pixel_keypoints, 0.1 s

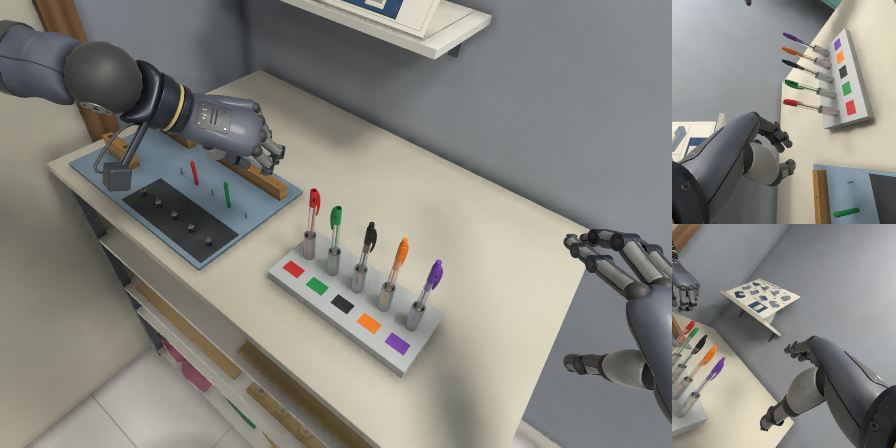R 232 76 385, -10 -6 99, 1 -100 -6, 96, tips 15 -12 123, 21 106 124, 4 106 125, -13 107 122, -28 104 102. L -122 -90 600, 12 22 97, -99 -7 14, 17, tips 15 -32 124, 23 -64 125, 6 -64 125, -10 -40 66, -22 -39 59. Base. Camera 553, 8 -68 -72

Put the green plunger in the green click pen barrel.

R860688500t500500500i500500500m500500500r500500500l500500500 L384343562395411542422412546t500503501i500498500m500499501r500500500l501500500 B500500500
